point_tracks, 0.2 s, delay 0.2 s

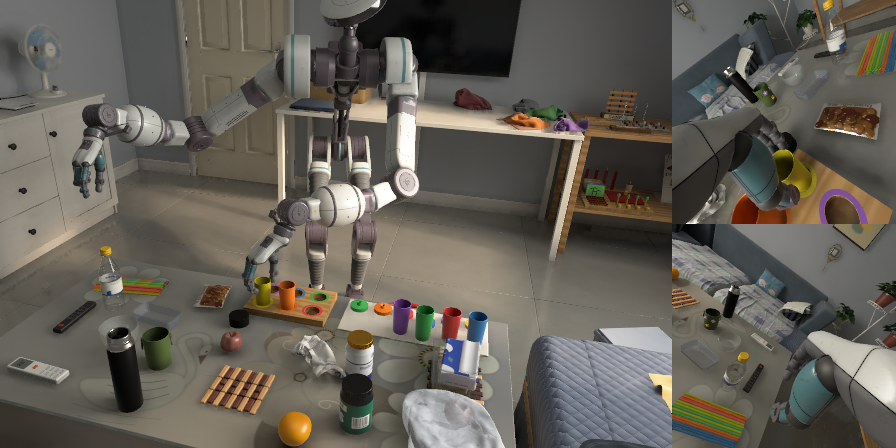R -796 -112 1685, -4 94 34, -19 33 -92, 27, tips 21 25 153, 22 90 154, 9 54 93. L -240 189 1676, -3 91 41, 68 -28 68, 63, tips 21 -16 153, 30 -99 155, 5 -99 155. Camera 967, 3 -91 -41
0: (86.4, 152.6, 1.644)
1: (95.6, 186.9, 1.707)
2: (86.6, 190.8, 1.664)
3: (0.021, 0.025, 0.153)
4: (0.022, 0.090, 0.154)
5: (0.009, 0.054, 0.093)
10: (260.2, 248.3, 1.627)
11: (270.9, 276.9, 1.704)
12: (251.2, 285.9, 1.648)
13: (0.021, -0.016, 0.153)
14: (0.030, -0.099, 0.155)
15: (0.005, -0.099, 0.155)

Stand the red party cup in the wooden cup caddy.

0: (86.4, 152.6, 1.644)
1: (95.6, 186.9, 1.707)
2: (86.6, 190.7, 1.664)
3: (0.021, 0.026, 0.153)
5: (0.009, 0.054, 0.092)
10: (260.4, 242.0, 1.617)
11: (271.7, 270.8, 1.696)
12: (250.8, 280.1, 1.637)
13: (0.021, -0.013, 0.153)
14: (0.030, -0.102, 0.155)
15: (0.006, -0.102, 0.155)
